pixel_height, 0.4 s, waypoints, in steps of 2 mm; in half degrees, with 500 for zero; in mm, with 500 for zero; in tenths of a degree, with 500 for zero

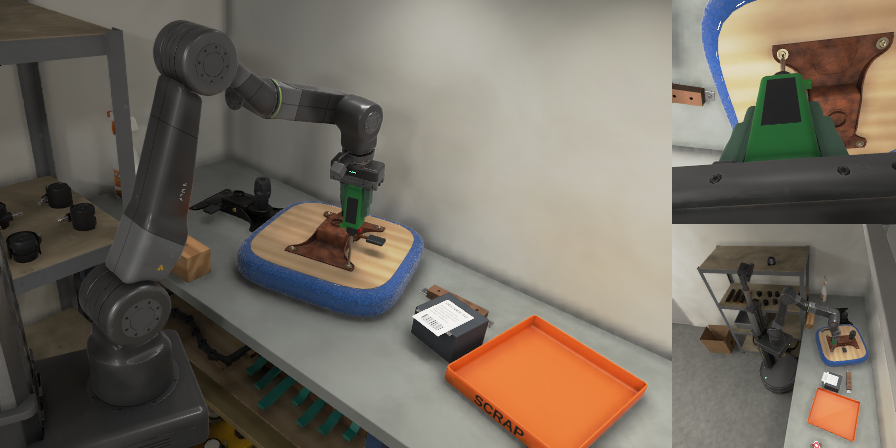R 96 546 1105, 7 99 15, -91 0 42, 42. Base. Camera 1711, 4 47 88, 100 -9 0

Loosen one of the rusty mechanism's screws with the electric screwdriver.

R354210578499500500490 B500500500
